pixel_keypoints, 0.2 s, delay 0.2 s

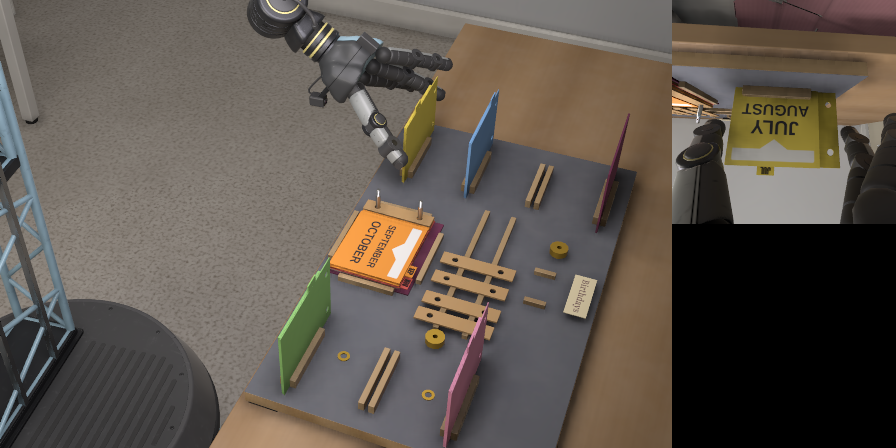R 124 -161 1540, 77 62 14, 38 -63 68, 152, tips 0 -93 176, 30 125 157, 0 91 178, -30 124 157. Camera 1002, -1 -74 -67

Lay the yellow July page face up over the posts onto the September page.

R520278503560399503596308503t500500500i500500500m500500500r500500500
